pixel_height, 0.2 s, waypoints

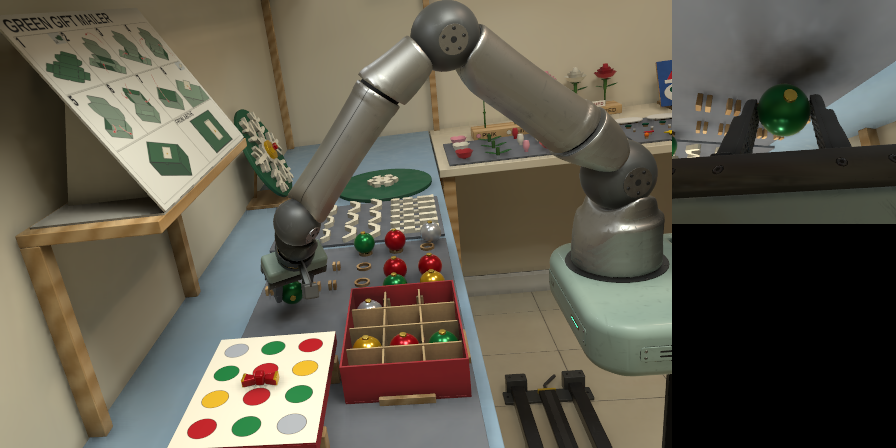R -158 500 1006, -22 81 54, -92 2 -39, 47. Base. Camera 551, -5 35 94, 99 14 0

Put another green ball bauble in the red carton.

R295285061488496491497
